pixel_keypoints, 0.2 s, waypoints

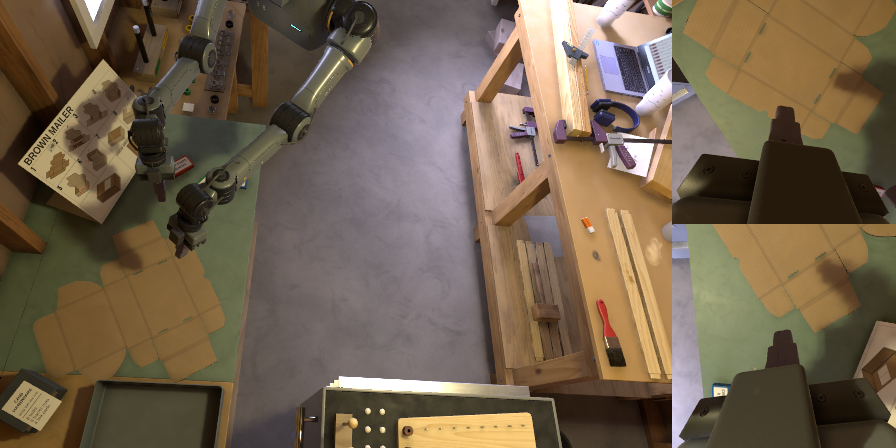R -505 -82 1275, -9 74 66, -98 6 -20, 0. L -426 78 1213, -39 65 66, -76 -63 17, 0. Base. Camera 2238, 15 -43 -89

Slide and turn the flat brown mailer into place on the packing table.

R321411514333461514323462513 L354504515 B500500500
